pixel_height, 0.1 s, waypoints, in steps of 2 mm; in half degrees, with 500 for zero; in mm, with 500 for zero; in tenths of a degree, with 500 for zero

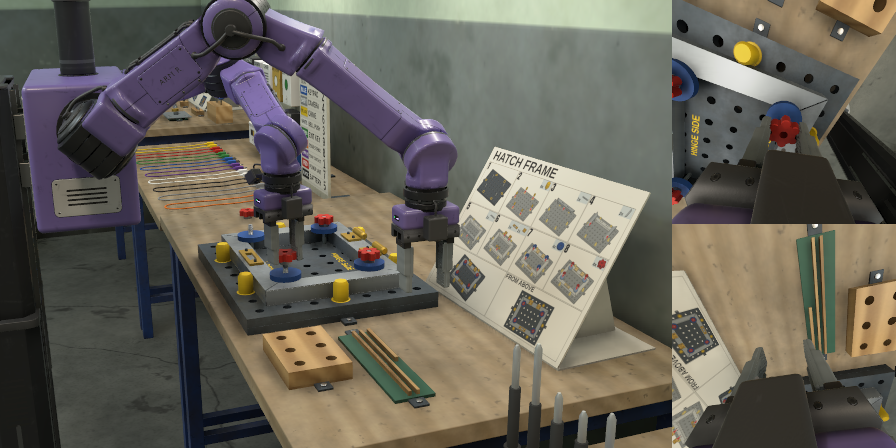R 134 442 1217, 0 100 0, -94 0 -33, 54. L -99 459 1412, 0 100 0, -86 1 -50, 37. Base. Camera 1384, 0 27 96, 100 1 0

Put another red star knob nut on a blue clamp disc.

R423279471500499499500 L284259457499501500491 B499500500
